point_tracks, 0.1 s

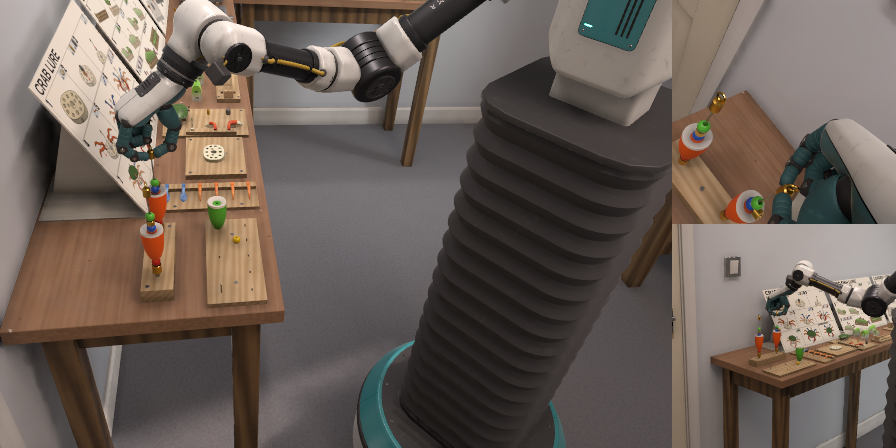R -296 -103 895, -10 78 62, -85 26 -46, 0, tips 17 35 106, 19 56 108, 7 44 68, -10 40 61, -21 40 55. Base. Camera 691, 10 -78 -62
0: (140.6, 88.7, 0.821)
1: (155.4, 157.4, 0.900)
2: (142.8, 159.9, 0.891)
3: (0.017, 0.035, 0.106)
4: (0.019, 0.056, 0.108)
5: (0.007, 0.044, 0.068)
6: (-0.010, 0.040, 0.061)
7: (-0.021, 0.040, 0.055)
base: (0.000, 0.000, 0.000)

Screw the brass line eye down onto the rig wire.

0: (140.1, 88.7, 0.821)
1: (155.3, 157.4, 0.900)
2: (142.3, 159.2, 0.892)
3: (0.020, 0.052, 0.095)
4: (0.022, 0.039, 0.097)
5: (0.007, 0.044, 0.066)
6: (-0.010, 0.041, 0.058)
7: (-0.021, 0.041, 0.053)
